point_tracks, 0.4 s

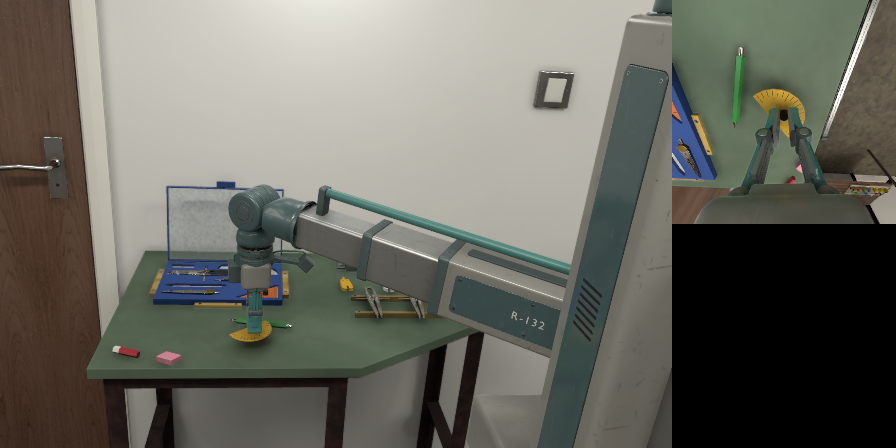R -153 184 1107, -6 93 36, 22 37 -90, 10. Camera 630, 6 -93 -36
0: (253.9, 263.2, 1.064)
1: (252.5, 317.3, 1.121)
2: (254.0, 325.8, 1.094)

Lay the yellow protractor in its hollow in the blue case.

0: (256.0, 239.6, 1.129)
1: (250.4, 293.0, 1.181)
2: (260.3, 297.9, 1.165)
